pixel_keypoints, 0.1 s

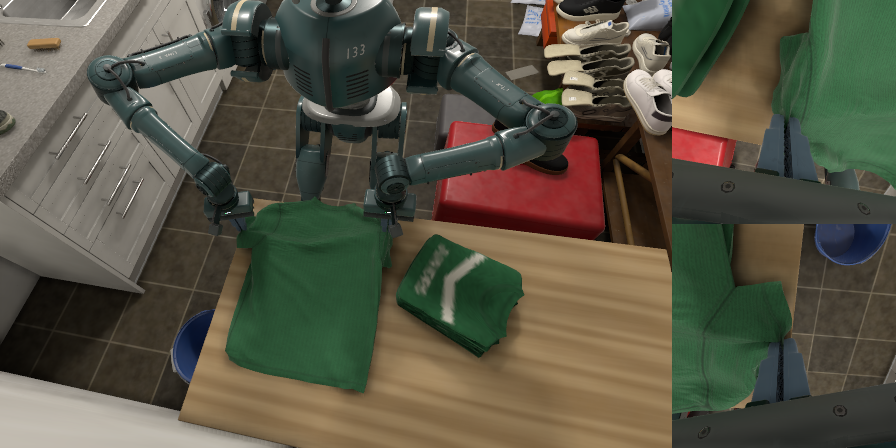R -251 5 1036, 9 49 87, -99 15 2, 2. L 126 6 948, 7 49 87, -98 -11 14, 3. Base. Camera 1738, -8 -48 -87

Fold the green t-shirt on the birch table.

R389463503406498502401500502 L552459491547499492553500493 B500500500
